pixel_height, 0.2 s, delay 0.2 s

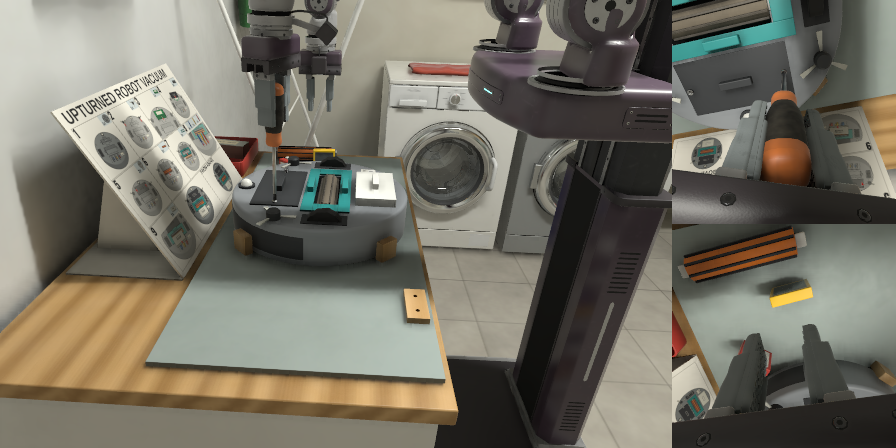R -30 267 1129, 0 100 0, 100 0 -5, 32. L -96 201 767, -1 100 0, -43 0 -90, 30. Base. Camera 436, 1 46 89, 100 -3 0

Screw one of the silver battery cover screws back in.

R319104170500500500500 L272116234499587499491 B500500500
